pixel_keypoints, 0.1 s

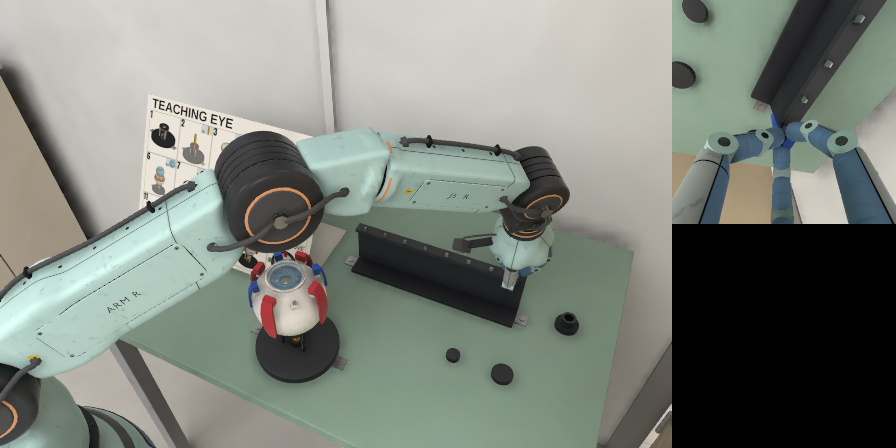R 298 77 928, 19 51 84, 42 -81 40, 7, tips 0 -8 143, 12 4 145, -13 4 145. Base. Camera 1646, -6 -72 -70

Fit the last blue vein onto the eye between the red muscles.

R681510469672575472676560470t500502499i490499495m510497495 B500500500
